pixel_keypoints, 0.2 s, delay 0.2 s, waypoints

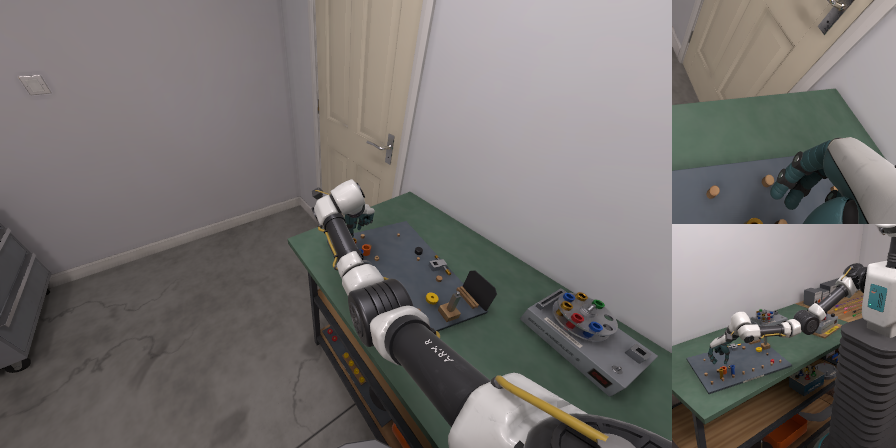R 61 20 868, 0 78 62, 41 -57 72, 34, tips 15 22 124, 24 71 126, 6 71 126, -10 40 66, -22 39 60. Base. Head -22 38. Camera 1524, 0 -78 -62

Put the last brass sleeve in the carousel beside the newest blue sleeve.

R518479532514528534519516525t500500500i500500500m500500500r500499499l500500500 B500500500 E502500
